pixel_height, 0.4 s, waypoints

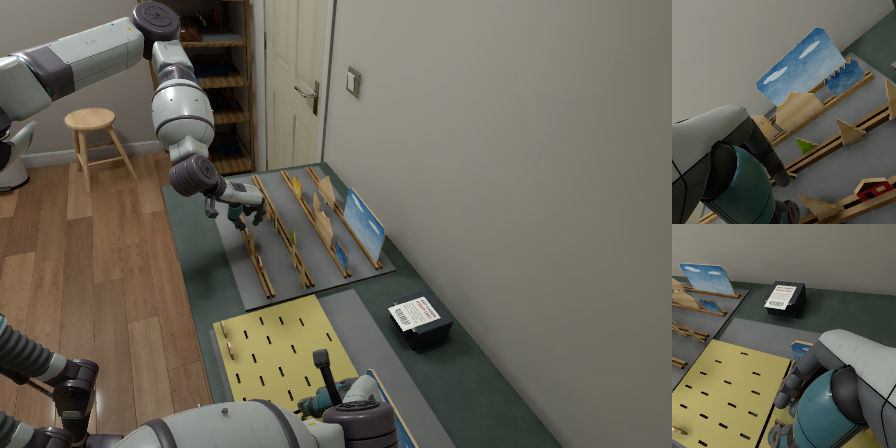R 30 653 345, -56 75 33, 77 34 53, 19, tips 21 38 153, 30 78 154, 6 78 154. L -183 745 919, 0 98 22, -83 12 -54, 8, tips 21 -38 153, 24 -78 155, 8 -54 92. Base. Camera 881, 6 62 78, 100 -9 0

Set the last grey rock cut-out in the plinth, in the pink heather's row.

R316400229500500500499t500500501i500500500m500500501 L245216100499500499500t499500500i500501500m500500500 B500500500
